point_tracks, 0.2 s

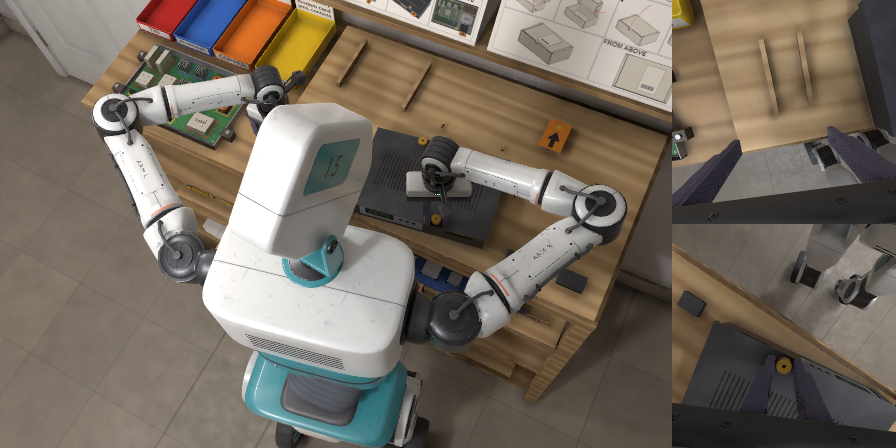R 224 -14 1508, 10 44 89, -99 0 11, 27. L -114 -170 1600, 10 44 89, 85 43 -30, 128. Base. Camera 1448, -10 -44 -89
0: (437.1, 190.6, 1.401)
1: (445.8, 216.7, 1.506)
2: (424.6, 216.7, 1.511)
10: (278.1, 122.4, 1.493)
11: (313.1, 163.9, 1.578)
12: (261.5, 138.8, 1.623)
base: (0.000, 0.000, 0.000)

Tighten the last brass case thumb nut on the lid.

0: (437.0, 190.7, 1.402)
1: (444.1, 214.0, 1.510)
2: (426.3, 219.6, 1.508)
10: (278.3, 122.4, 1.493)
11: (313.2, 163.9, 1.578)
12: (261.6, 138.9, 1.623)
